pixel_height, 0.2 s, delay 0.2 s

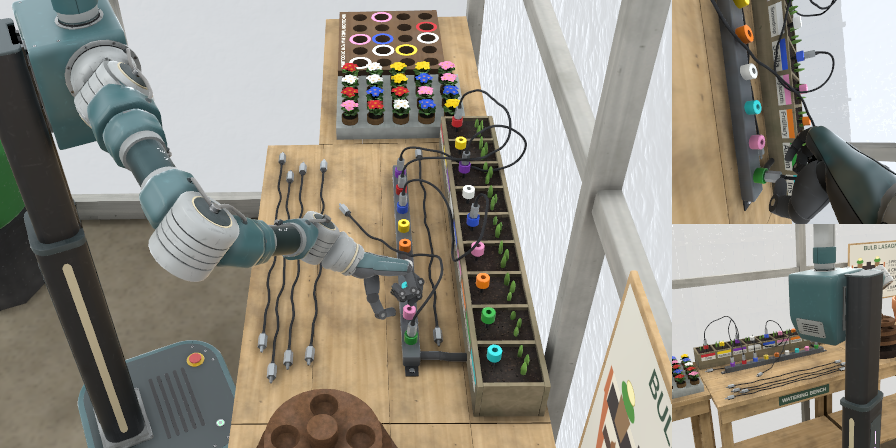R 88 1109 989, 37 77 -53, 87 -8 48, 14, tips 17 26 107, 17 68 108, 6 43 74, -10 41 68, -21 39 60. Base. Camera 1192, -2 67 74, 100 3 0

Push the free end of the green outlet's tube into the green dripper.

R389285115500500500501t500500500i499500500m500500500r500500499l500500500 B500500500
